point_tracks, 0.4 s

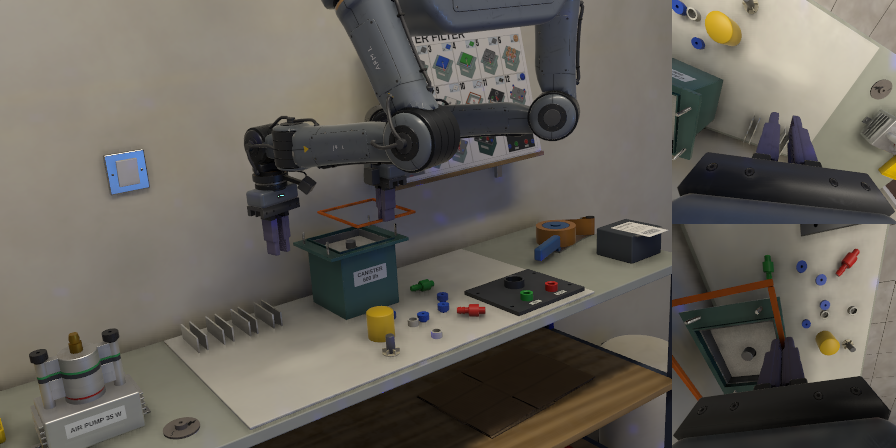R 113 -21 1585, 6 95 29, 55 21 -81, 6. L -114 45 1400, 9 96 28, -69 26 -68, 16. Base. Camera 651, -9 -96 -27
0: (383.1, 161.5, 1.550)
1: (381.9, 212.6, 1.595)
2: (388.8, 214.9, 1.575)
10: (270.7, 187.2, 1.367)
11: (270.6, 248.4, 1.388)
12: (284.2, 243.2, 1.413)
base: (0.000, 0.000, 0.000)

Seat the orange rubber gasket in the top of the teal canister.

0: (362.9, 179.5, 1.546)
1: (364.7, 230.7, 1.587)
2: (369.7, 232.5, 1.570)
10: (270.4, 187.1, 1.367)
11: (270.4, 248.3, 1.388)
12: (284.0, 243.2, 1.413)
